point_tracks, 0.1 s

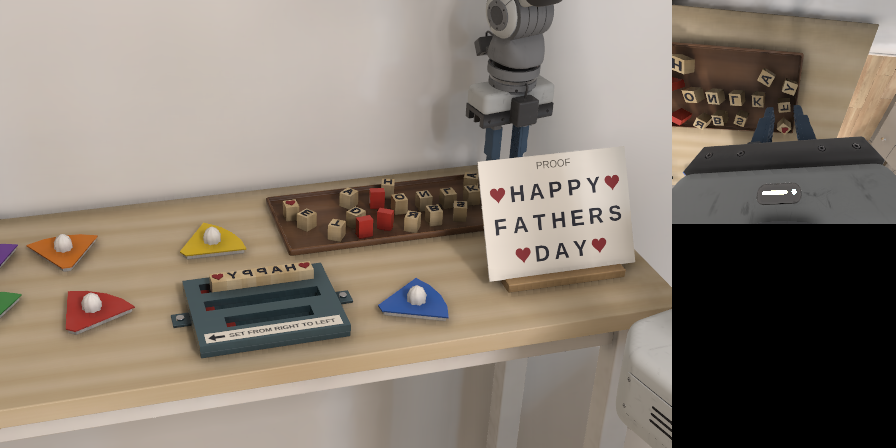R 236 -85 1518, -1 86 50, 91 -20 36, 28. Base. Camera 743, 1 -87 -50
0: (511.1, 83.3, 1.458)
1: (488.3, 165.7, 1.509)
2: (517.4, 159.7, 1.527)
base: (0.000, 0.000, 0.000)

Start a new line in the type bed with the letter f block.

0: (509.9, 94.2, 1.466)
1: (487.3, 175.8, 1.517)
2: (516.1, 169.7, 1.535)
